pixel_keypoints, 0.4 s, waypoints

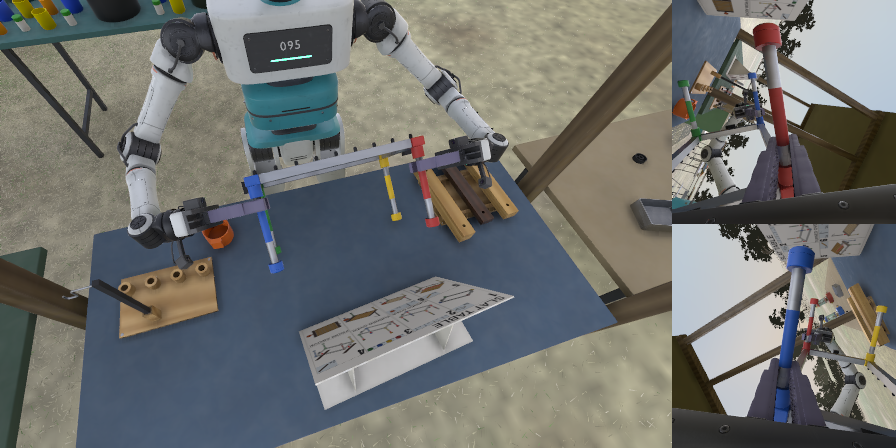R -157 -41 667, 97 -22 -8, 5 -15 99, 15. L 191 -134 729, -87 26 -42, 44 1 -90, 15. Base. Camera 854, 3 -50 -86

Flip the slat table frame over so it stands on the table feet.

R379511520432506539434499511 L619422515587447533581442510 B500500500
